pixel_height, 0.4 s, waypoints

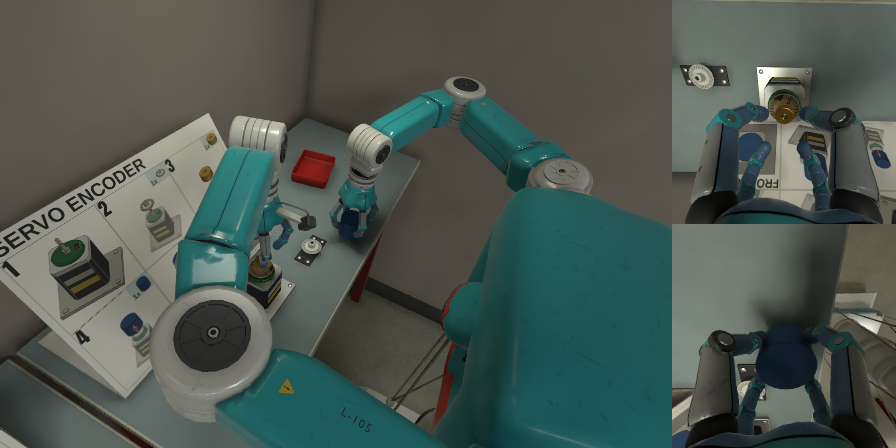R 122 597 626, 0 100 0, 33 0 -94, 50, tips 0 -31 121, 34 0 123, 0 32 122, -30 0 122. L -66 501 438, 0 100 0, 35 0 -94, 48, tips 0 31 123, 31 0 123, 0 -31 123, -31 0 123. Base. Camera 644, 10 69 71, 99 -14 0

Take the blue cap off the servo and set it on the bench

R349225035499500500485t500534480i447500456m500448457r550500458 L259256121500519500501i500500501m500500501r500500501 B500500500
